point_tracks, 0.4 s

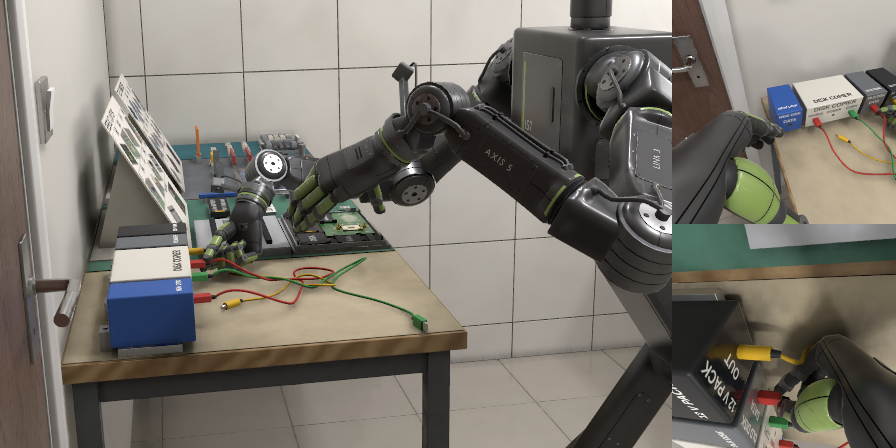R -226 62 1655, -52 32 -79, 17 95 27, 0, tips 6 43 123, 16 60 128, 6 44 69, -10 41 62, -21 40 56. L 3 -20 1318, -10 65 75, 98 -7 18, 96, tips 15 12 123, 21 -106 124, 4 -106 125, -13 -107 122, -28 -104 102. Base. Camera 515, -2 -97 -25
0: (245.7, 235.9, 1.750)
1: (203.5, 253.2, 1.652)
2: (205.8, 264.0, 1.658)
3: (0.006, 0.043, 0.123)
4: (0.016, 0.060, 0.128)
5: (0.006, 0.044, 0.069)
6: (-0.010, 0.041, 0.062)
7: (-0.021, 0.040, 0.056)
10: (346.1, 146.5, 1.228)
11: (377.8, 205.7, 1.329)
12: (295.5, 211.0, 1.308)
13: (0.015, 0.012, 0.123)
14: (0.021, -0.106, 0.124)
15: (0.004, -0.106, 0.125)
16: (-0.013, -0.107, 0.122)
17: (-0.028, -0.104, 0.102)
base: (0.000, 0.000, 0.000)

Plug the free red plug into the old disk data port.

0: (247.1, 236.2, 1.748)
1: (204.4, 252.6, 1.650)
2: (206.5, 263.5, 1.655)
3: (0.016, 0.058, 0.118)
4: (0.020, 0.033, 0.118)
6: (-0.010, 0.041, 0.061)
10: (344.3, 147.5, 1.228)
11: (376.3, 206.6, 1.329)
12: (293.9, 212.1, 1.308)
base: (0.000, 0.000, 0.001)
